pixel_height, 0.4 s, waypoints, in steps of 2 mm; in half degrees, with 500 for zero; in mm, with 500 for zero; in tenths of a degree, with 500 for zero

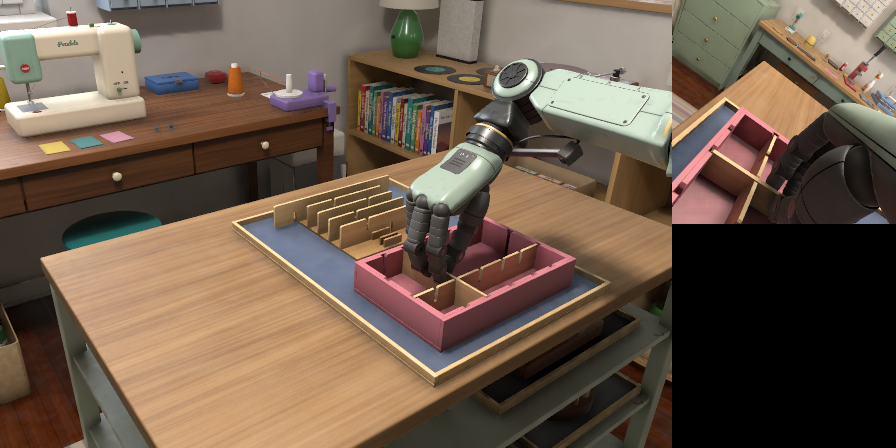R 148 416 719, -10 99 -9, -81 -13 -58, 3, tips 19 46 148, 31 68 150, 9 68 149, -14 51 68. Base. Camera 1330, 1 44 90, 100 -2 0

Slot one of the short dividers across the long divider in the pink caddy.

R438238476499508500506t500497500i500503500m500503500r500499504 B500500500
